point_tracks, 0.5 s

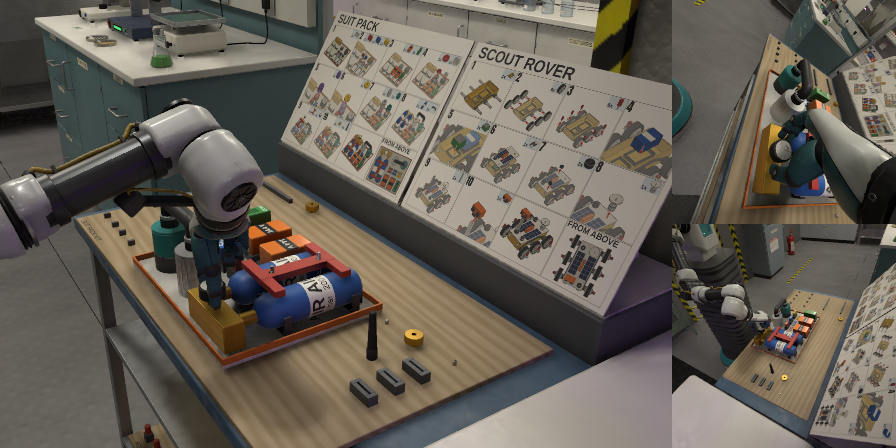R -163 85 947, 1 91 41, -26 -39 88, 42, tips 15 18 124, 23 76 126, 6 75 125, -10 40 66, -21 39 59. Base. Camera 535, 0 -91 -42
0: (203.6, 203.2, 0.897)
1: (214.3, 298.5, 0.919)
2: (209.0, 276.3, 0.974)
3: (0.015, 0.018, 0.124)
4: (0.023, 0.076, 0.126)
5: (0.006, 0.075, 0.125)
6: (-0.010, 0.040, 0.066)
7: (-0.021, 0.039, 0.059)
base: (0.000, 0.000, 0.000)

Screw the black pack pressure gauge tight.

0: (204.9, 201.8, 0.898)
1: (227.0, 293.4, 0.929)
2: (196.9, 277.7, 0.967)
3: (0.015, 0.019, 0.124)
5: (0.006, 0.076, 0.125)
